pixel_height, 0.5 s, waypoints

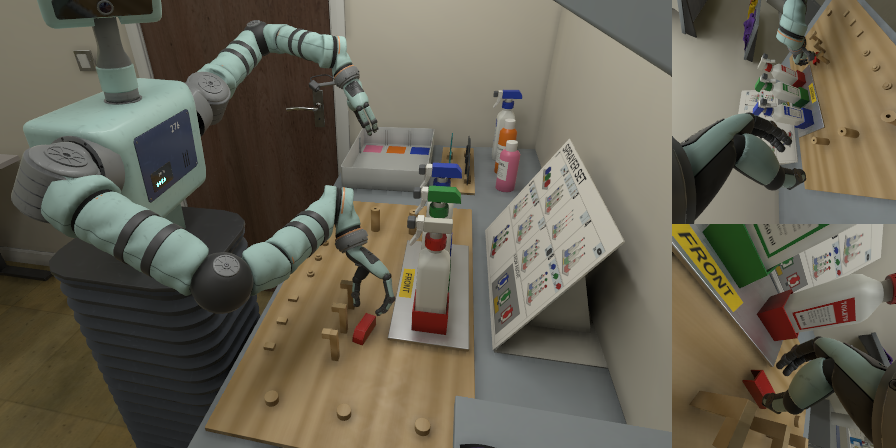R 33 584 649, -21 90 -37, 88 0 -48, 36, tips 13 15 105, 20 64 105, 5 64 105. L 59 376 1078, 32 94 12, -36 0 93, 36, tips 13 -15 105, 20 -64 106, 5 -63 105. Base. Camera 647, -3 52 85, 100 5 0

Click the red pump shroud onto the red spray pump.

R366316043500500500499t500500500i501500500m500500500 L366126271500500500501t500500500i500500500m500500500 B500500500
